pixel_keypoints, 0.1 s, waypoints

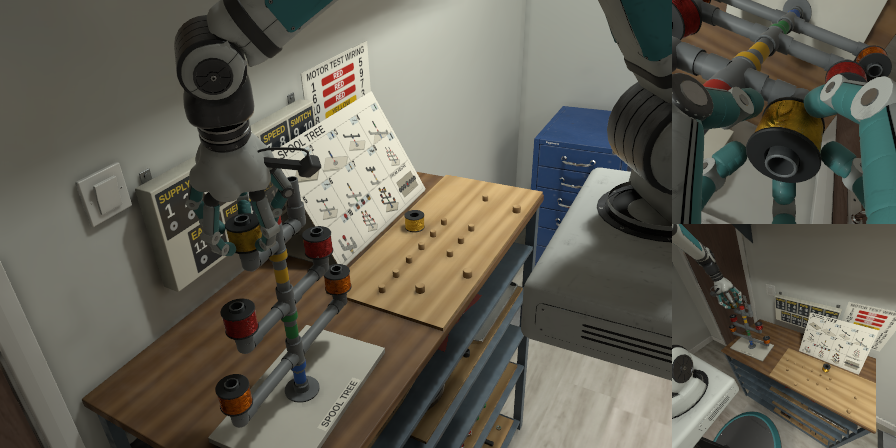R -123 5 809, 4 71 70, -90 33 -28, 55, tips 0 -35 146, 33 -11 146, 21 29 147, -21 29 147, -33 -11 146. Base. Camera 767, -10 -86 -50

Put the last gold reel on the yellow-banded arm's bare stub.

R394399500436490501380519499t500498500i502499500m500500500r500500500l498500500 B500500500
